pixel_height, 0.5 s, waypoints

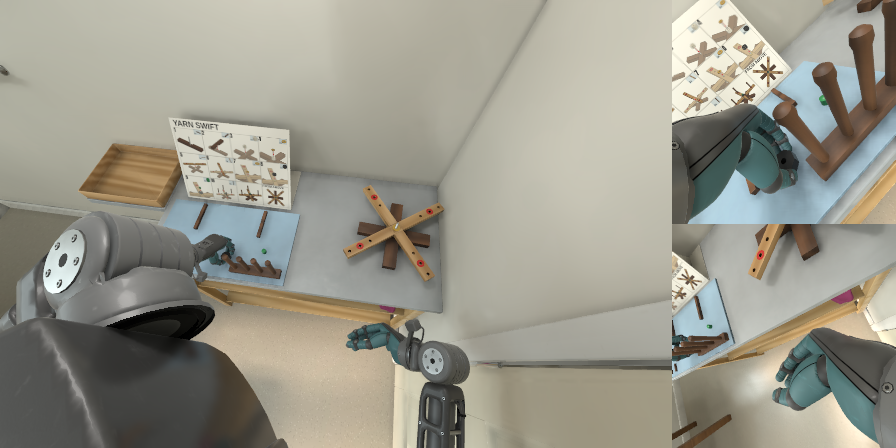R 41 706 49, -94 33 -12, 22 80 55, 10, tips 15 34 125, 21 59 125, 4 59 125, -12 60 122. L -377 842 324, 0 100 0, -41 0 -91, 24, tips 16 -27 124, 23 -66 125, 5 -67 125, -10 -40 62. Base. Head 61 62. Camera 878, 0 88 47, 100 0 0

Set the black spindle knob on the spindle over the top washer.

R352340172t500500499i500500500m500500500r500500500 L223253056500500500485t502473490i499513496m500514495r500499496 E500500
